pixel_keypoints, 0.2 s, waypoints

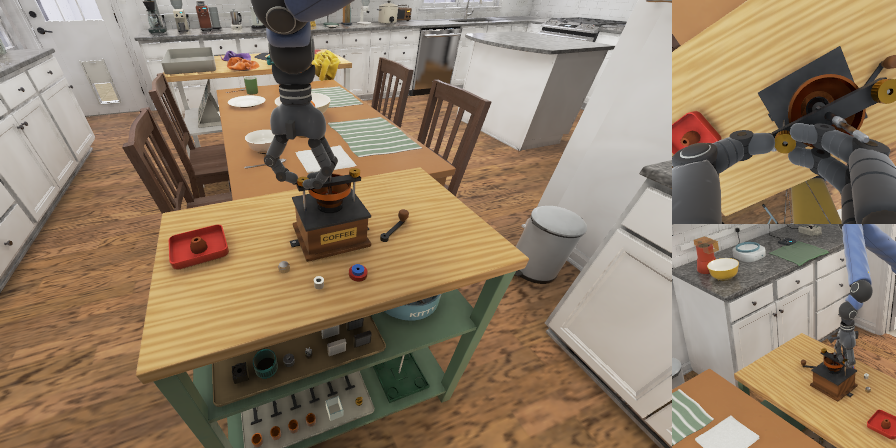R -75 -92 690, 0 79 61, 97 14 -18, 16, tips 0 -22 159, 15 16 161, -15 16 160. Base. Head -3 38. Camera 526, 0 -79 -62

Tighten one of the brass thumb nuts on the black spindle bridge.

R462360501461437499471439503t500509494i500494495m500494495 B500500500 E501500
